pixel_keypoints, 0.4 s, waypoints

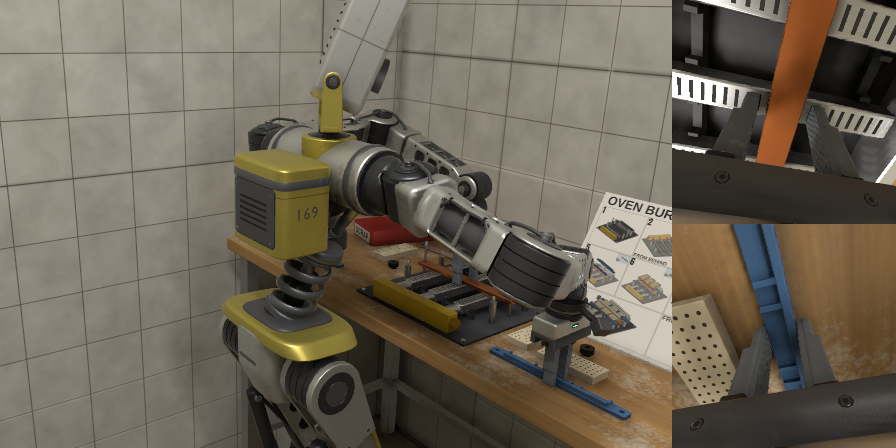R 387 268 1198, -3 96 29, -79 15 -59, 23. L 292 118 1531, -3 96 29, 79 -15 59, 43. Base. Camera 602, 3 -96 -29

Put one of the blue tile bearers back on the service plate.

R721611505716702499709707511 L632497499
